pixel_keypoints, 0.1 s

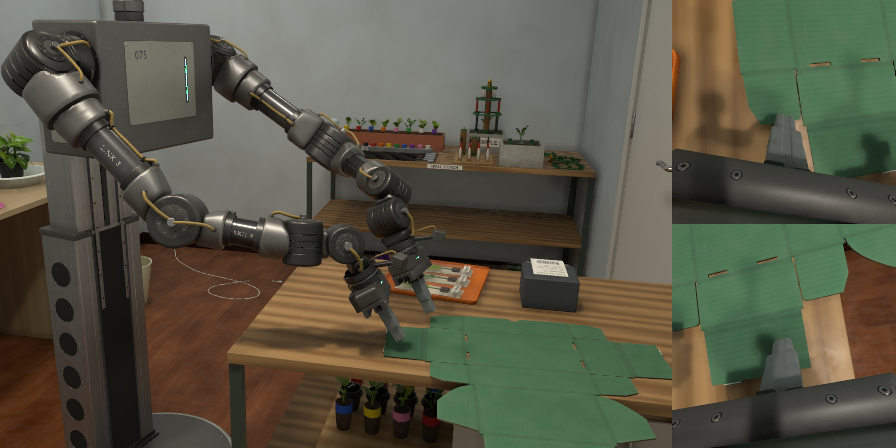R 121 213 1264, 51 84 16, -14 26 -95, 0. L 199 177 1397, 41 91 2, -46 23 -86, 0. Base. Camera 1350, 2 -96 -28

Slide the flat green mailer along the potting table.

R537596502567668504566677500 L578556502599634502603627506 B500500500
